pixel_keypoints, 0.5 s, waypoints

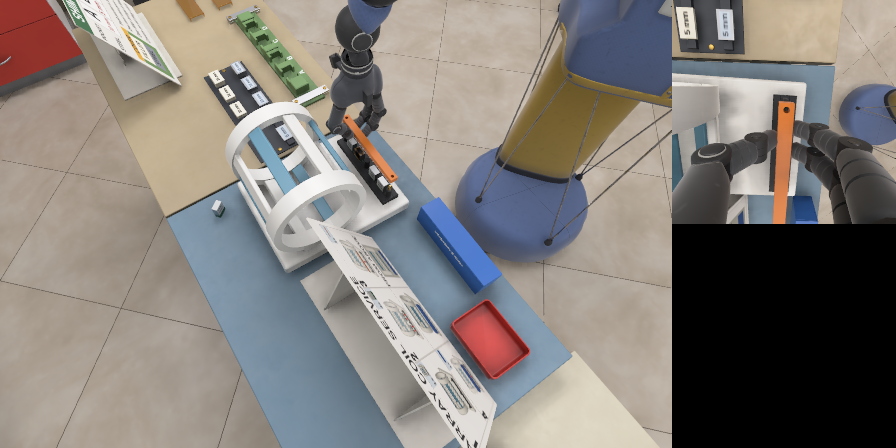R 44 -217 906, 3 43 90, 86 -47 20, 11, tips 0 -17 175, 15 17 178, -15 17 178. Base. Camera 844, -1 -44 -90

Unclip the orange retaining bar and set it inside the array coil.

R508265516504330512512326510t500526486i500477490m500478490
